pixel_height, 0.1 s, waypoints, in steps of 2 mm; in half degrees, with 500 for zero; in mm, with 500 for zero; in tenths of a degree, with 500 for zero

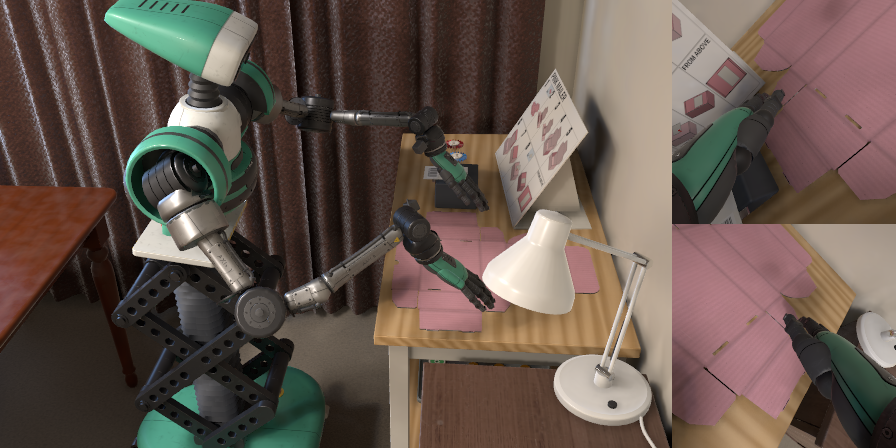R 167 949 1230, -20 98 7, 98 20 6, 30, tips 55 104 74, 27 143 96, 4 153 101, -18 145 97, -39 121 88. L 224 949 1627, -22 98 0, -93 -21 31, 29, tips 55 -104 74, 27 -143 97, 4 -153 102, -18 -145 97, -39 -120 88. Base. Camera 1798, -3 52 85, 100 5 0

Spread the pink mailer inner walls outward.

R439302419499501500501t502500500i500500501m500500500r500500500l499502497 L443206419500500499499t500500500i500499501m500500500r500500500l500497497 B500500500
